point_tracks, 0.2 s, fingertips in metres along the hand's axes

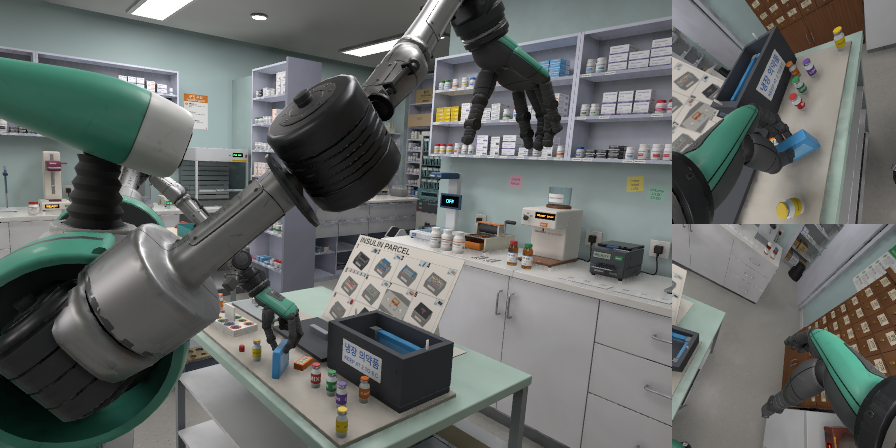R 239 -123 658, -5 99 15, 92 -1 38, 96, tips 15 -12 123, 21 106 124, 4 106 125, -13 107 122, -28 104 102. L -130 287 1075, -1 99 14, -98 -4 18, 13, tips 15 -34 124, 24 -62 125, 6 -62 125, -10 -40 63, -21 -39 57. Base. Camera 523, 4 -99 -15
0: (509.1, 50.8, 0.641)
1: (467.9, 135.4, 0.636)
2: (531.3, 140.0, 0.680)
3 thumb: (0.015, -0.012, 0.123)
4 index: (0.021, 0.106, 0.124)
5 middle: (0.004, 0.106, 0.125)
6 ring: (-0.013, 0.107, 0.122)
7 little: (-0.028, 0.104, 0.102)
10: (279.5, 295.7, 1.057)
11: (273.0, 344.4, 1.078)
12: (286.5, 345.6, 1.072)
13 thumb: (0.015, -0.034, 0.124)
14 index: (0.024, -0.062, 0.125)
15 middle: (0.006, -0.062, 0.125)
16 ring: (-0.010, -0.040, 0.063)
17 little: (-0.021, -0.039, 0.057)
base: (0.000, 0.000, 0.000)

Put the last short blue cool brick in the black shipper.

0: (509.2, 50.8, 0.641)
1: (468.0, 135.4, 0.636)
2: (531.4, 140.0, 0.680)
10: (279.6, 294.9, 1.057)
11: (275.7, 343.8, 1.076)
12: (283.9, 344.6, 1.073)
13 thumb: (0.017, -0.050, 0.118)
14 index: (0.023, -0.053, 0.122)
15 middle: (0.006, -0.055, 0.122)
16 ring: (-0.010, -0.040, 0.061)
17 little: (-0.020, -0.040, 0.056)
